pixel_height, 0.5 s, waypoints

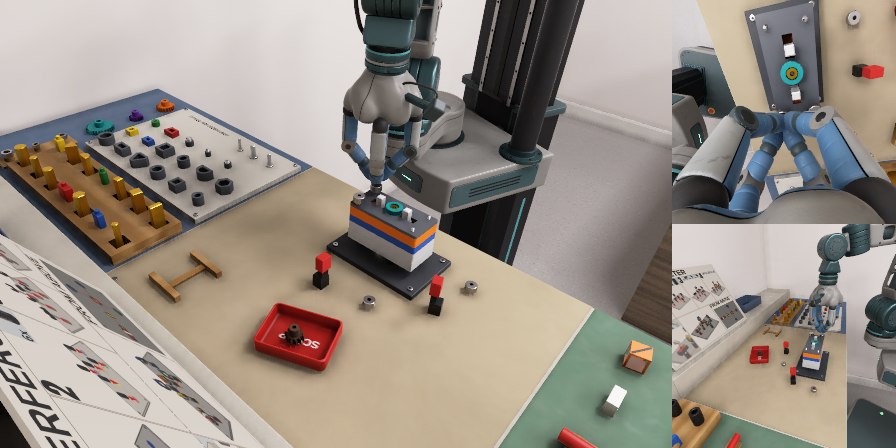R 75 402 681, 0 100 0, -99 0 13, 0, tips 0 -8 156, 10 0 157, 0 8 156, -9 0 158. Base. Camera 537, 2 60 80, 100 -3 0

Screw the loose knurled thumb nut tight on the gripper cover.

R376170133500362500501t500509494i484500489m500486490r516500489 B500500500
